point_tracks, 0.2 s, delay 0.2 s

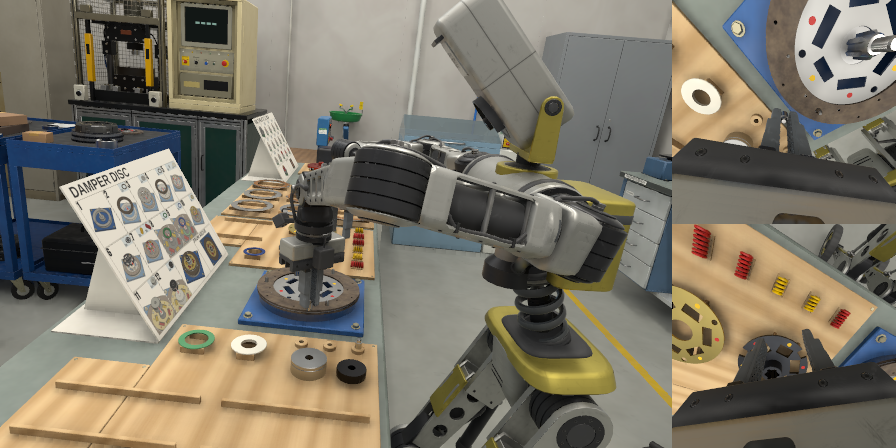R 9 17 1243, -8 95 30, 59 29 -76, 50. L -49 139 868, -7 95 29, 80 -12 58, 11. Base. Camera 457, 8 -95 -30
0: (342.2, 185.4, 1.207)
1: (330.6, 225.7, 1.269)
2: (346.3, 233.6, 1.216)
10: (312.5, 237.1, 0.832)
11: (315.5, 296.6, 0.877)
12: (301.6, 300.1, 0.859)
base: (0.000, 0.000, 0.000)

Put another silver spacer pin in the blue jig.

0: (342.2, 185.4, 1.207)
1: (330.5, 225.7, 1.269)
2: (346.3, 233.6, 1.216)
10: (292.7, 224.2, 0.891)
11: (293.7, 281.0, 0.933)
12: (285.0, 282.9, 0.921)
